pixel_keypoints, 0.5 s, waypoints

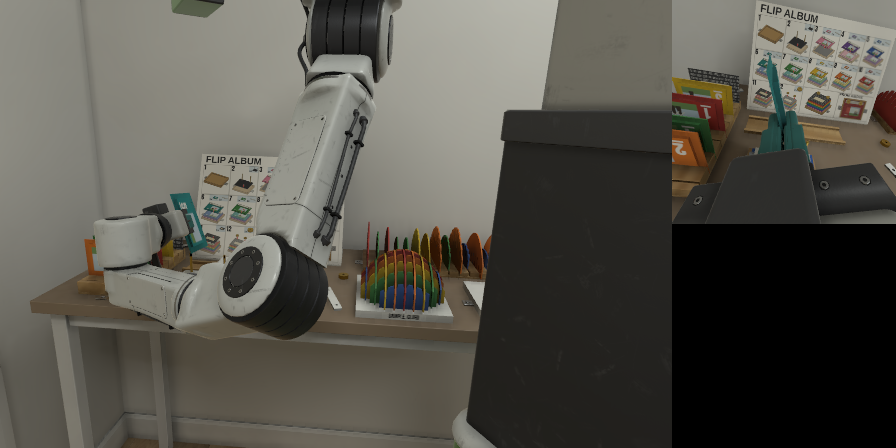R -319 -2 865, 6 -12 99, 95 -29 -9, 7. Base. Camera 372, 4 -97 -25

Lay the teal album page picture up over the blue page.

R328537495353527496356514495 B500500500
